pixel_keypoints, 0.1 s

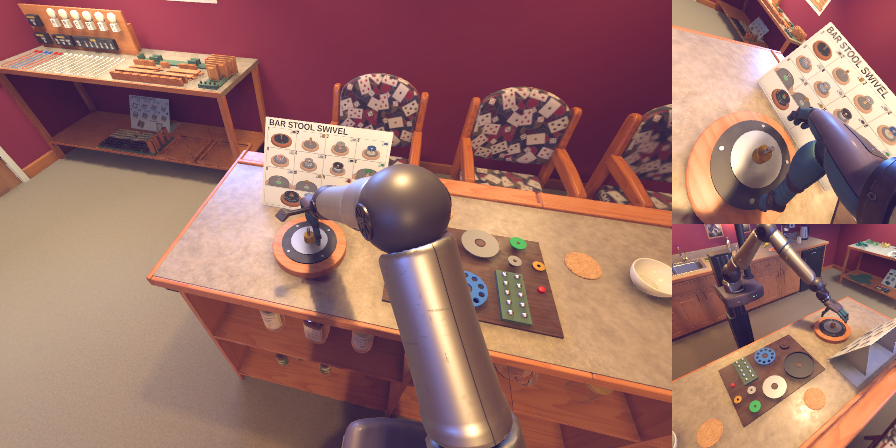R -72 0 903, -3 62 78, -32 -75 58, 96, tips 15 -22 117, 21 116 118, 4 117 119, -13 117 116, -28 114 95. Base. Camera 774, 0 -68 -73

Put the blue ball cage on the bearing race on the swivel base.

R490462482495529483485482486t501500500i500500500m500500500r500500499l500500500
